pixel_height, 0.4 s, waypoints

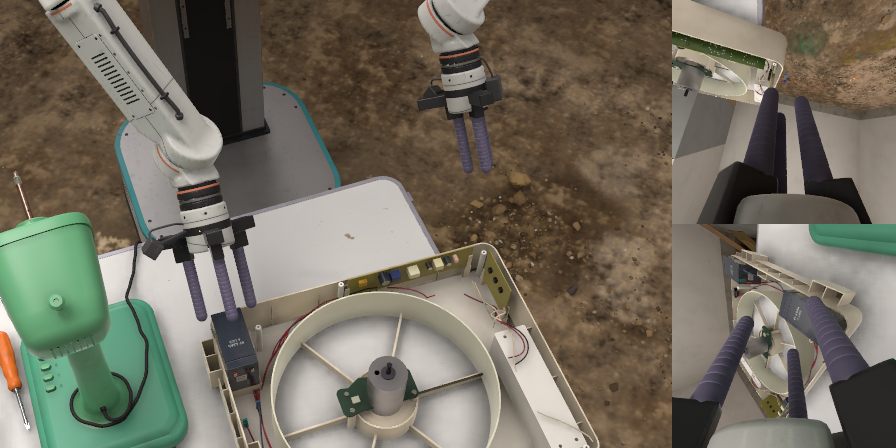R -124 1203 744, 25 66 -71, -93 38 3, 70. L 268 1169 1004, 25 76 -59, 69 29 66, 24. Camera 1353, 2 80 60, 100 -3 0

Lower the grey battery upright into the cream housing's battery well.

R217277180500500500500 L480163185
